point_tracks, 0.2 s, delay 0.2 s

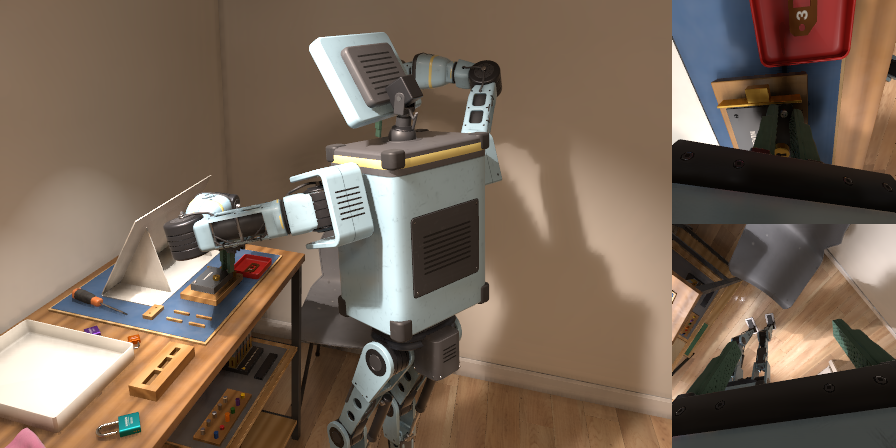R 194 -327 1922, -3 91 40, 78 -23 58, 110. L -334 133 1681, -5 91 41, 81 27 -52, 16. Base. Camera 1728, 3 -91 -40
0: (392.7, 96.0, 1.874)
1: (376.5, 132.7, 1.885)
2: (403.3, 128.0, 1.960)
10: (225.3, 231.1, 1.632)
11: (230.9, 268.1, 1.672)
12: (222.7, 264.5, 1.690)
base: (0.000, 0.000, 0.000)

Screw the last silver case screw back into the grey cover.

0: (392.7, 96.0, 1.874)
1: (376.4, 132.7, 1.885)
2: (403.3, 128.0, 1.960)
10: (225.4, 231.7, 1.633)
11: (231.2, 268.5, 1.674)
12: (222.4, 265.2, 1.690)
